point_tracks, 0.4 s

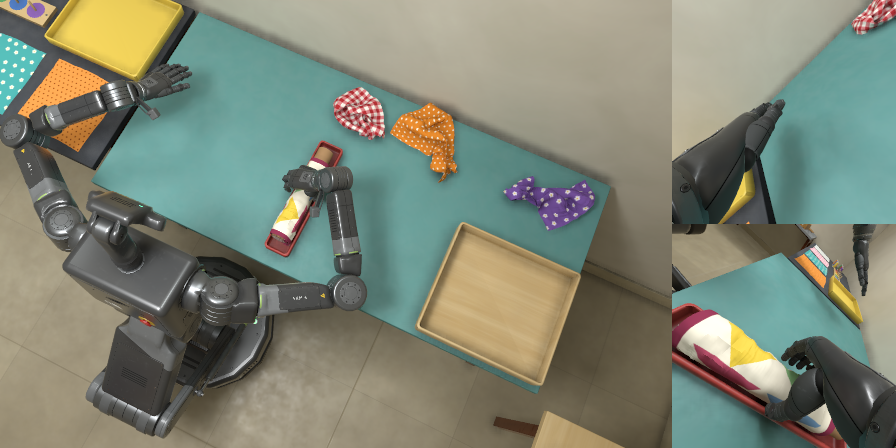R -103 -94 1661, -1 28 96, -91 -39 11, 71, tips 15 4 125, 21 89 126, 4 90 125, -13 90 122, -27 89 109. L -506 -379 1661, 4 20 98, -57 81 -15, 29, tips 56 -104 75, 27 -143 97, 4 -153 102, -17 -145 97, -40 -123 85. Base. Camera 1626, 1 -28 -96
0: (299.2, 178.2, 1.545)
1: (314.9, 198.0, 1.656)
2: (287.8, 186.5, 1.665)
3: (0.015, 0.004, 0.125)
4: (0.021, 0.089, 0.126)
5: (0.004, 0.090, 0.125)
6: (-0.013, 0.090, 0.122)
7: (-0.027, 0.089, 0.109)
10: (154.6, 80.5, 1.543)
11: (163.8, 104.9, 1.657)
12: (173.7, 92.3, 1.664)
13: (0.056, -0.104, 0.075)
14: (0.027, -0.143, 0.097)
15: (0.004, -0.153, 0.102)
16: (-0.017, -0.145, 0.097)
17: (-0.040, -0.123, 0.085)
base: (0.000, 0.000, 0.000)

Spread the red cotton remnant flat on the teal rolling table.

0: (299.1, 175.6, 1.525)
1: (315.7, 196.2, 1.635)
2: (286.8, 183.9, 1.645)
3: (0.015, 0.002, 0.125)
4: (0.021, 0.093, 0.126)
5: (0.004, 0.092, 0.125)
6: (-0.013, 0.093, 0.122)
7: (-0.028, 0.093, 0.107)
10: (154.5, 80.5, 1.543)
11: (163.8, 104.9, 1.657)
12: (173.7, 92.4, 1.664)
17: (-0.039, -0.122, 0.085)
